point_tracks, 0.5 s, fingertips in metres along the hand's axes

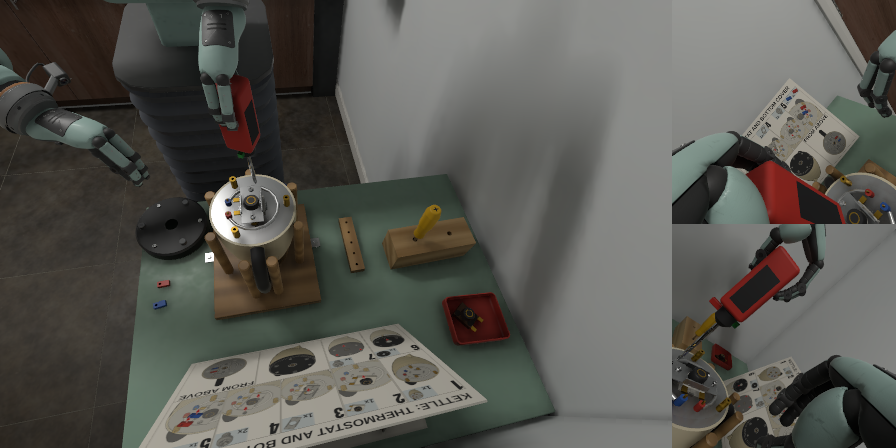R -292 -71 459, 31 61 73, 86 14 -49, 19, tips 12 23 105, 18 55 106, 3 55 105. L -145 -154 431, -8 49 87, -11 -87 48, 33, tips -4 -14 102, 19 -57 105, 5 -62 106. Base. Camera 693, 8 -49 -87
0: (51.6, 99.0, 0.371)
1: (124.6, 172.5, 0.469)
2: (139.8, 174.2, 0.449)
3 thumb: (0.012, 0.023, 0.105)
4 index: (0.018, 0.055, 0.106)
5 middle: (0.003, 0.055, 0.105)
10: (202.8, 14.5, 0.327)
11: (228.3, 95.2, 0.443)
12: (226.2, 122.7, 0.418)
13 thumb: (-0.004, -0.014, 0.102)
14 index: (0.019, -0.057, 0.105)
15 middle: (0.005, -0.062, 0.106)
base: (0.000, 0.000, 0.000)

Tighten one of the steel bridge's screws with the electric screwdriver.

0: (51.9, 99.6, 0.371)
1: (124.8, 172.9, 0.469)
2: (140.0, 174.6, 0.450)
5 middle: (0.003, 0.054, 0.106)
10: (202.3, 14.5, 0.325)
11: (228.2, 98.4, 0.439)
12: (226.7, 119.4, 0.420)
13 thumb: (0.014, -0.047, 0.094)
14 index: (0.018, -0.039, 0.098)
15 middle: (0.004, -0.047, 0.100)
